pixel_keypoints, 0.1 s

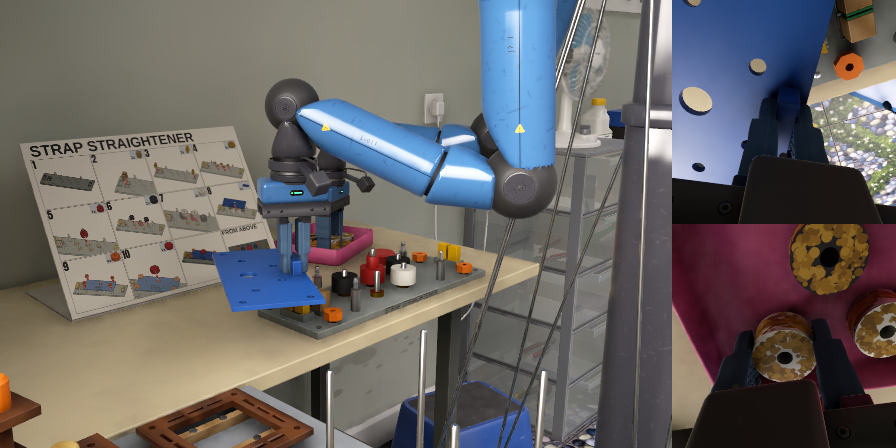R -13 38 1478, -1 97 24, 42 -21 88, 43. L -61 56 1039, 0 97 24, 97 -6 25, 13. Base. Camera 404, 0 -97 -24

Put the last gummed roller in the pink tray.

R493446501487537504498528498 L456433500464555498450557502 B500500500
